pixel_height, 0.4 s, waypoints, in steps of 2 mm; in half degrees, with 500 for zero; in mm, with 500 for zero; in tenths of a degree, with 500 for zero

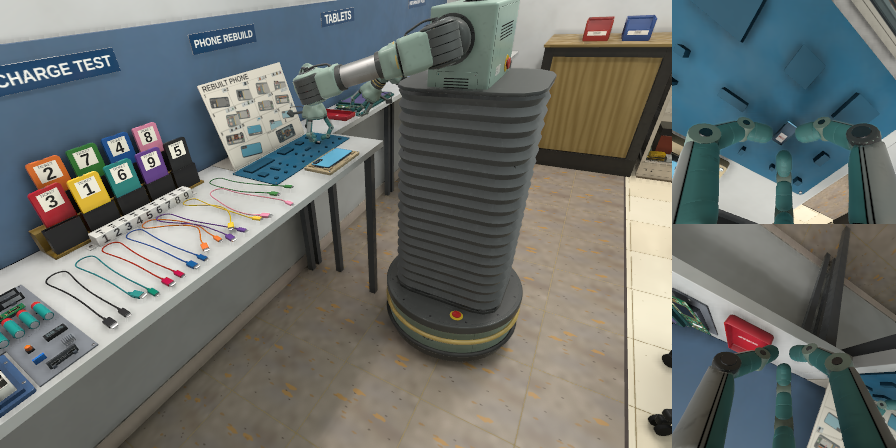R 58 452 1614, -54 76 35, -54 0 -84, 16, tips 0 -16 146, 13 8 146, -14 8 147. L -114 491 1389, 0 100 0, -59 0 81, 29, tips 0 22 132, 19 -11 132, -19 -11 132. Base. Camera 1310, -4 54 84, 100 8 0

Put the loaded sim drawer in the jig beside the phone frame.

R356110429500500500501t500500501i500500500m500500500 L315139409500459500501t500499500i500500500m500500500
